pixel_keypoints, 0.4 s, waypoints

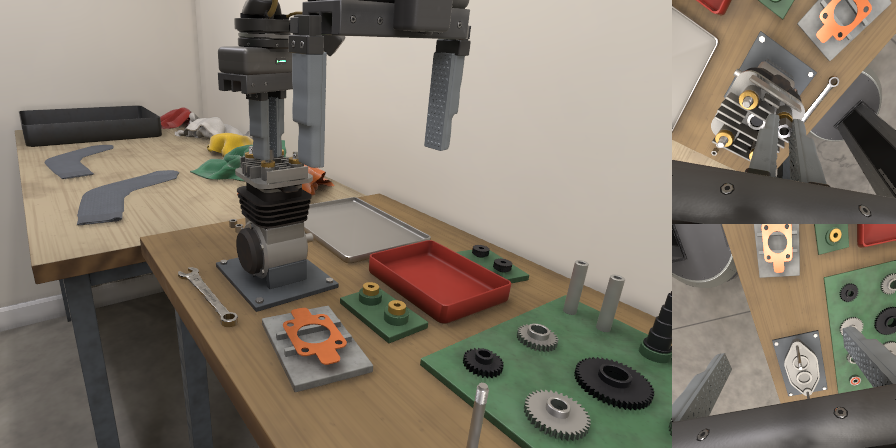R 33 -63 358, -3 93 37, 84 -18 52, 110. L -87 -97 602, -3 93 38, -58 29 -76, 12. Base. Camera 339, 3 -93 -37

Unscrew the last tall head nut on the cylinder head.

R554123501469388500603364501 L430237501433388506431383495 B500500500
